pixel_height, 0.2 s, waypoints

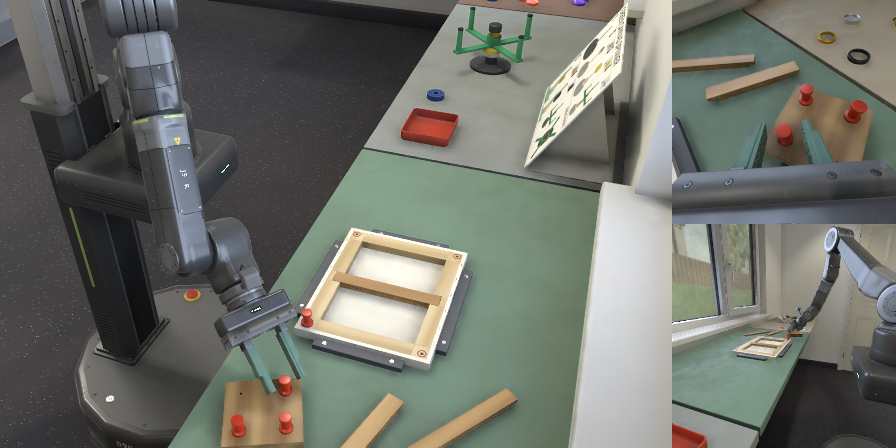R -84 807 678, 45 60 -66, -83 -1 -56, 40. Base. Camera 856, 0 61 79, 100 1 0

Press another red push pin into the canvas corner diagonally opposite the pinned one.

R283379046500500500500 B500500500
